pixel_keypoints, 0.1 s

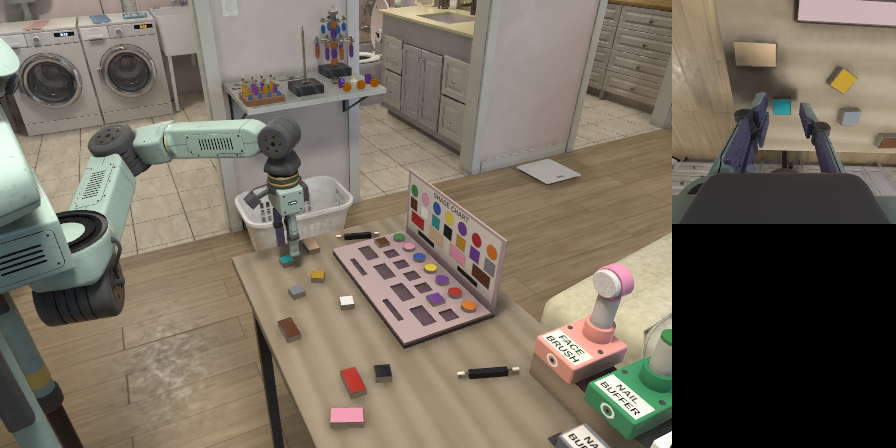R -102 41 1086, 3 85 52, 43 46 -78, 40. Base. Camera 1492, -3 -85 -52

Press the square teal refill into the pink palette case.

R445462505445523504454544505
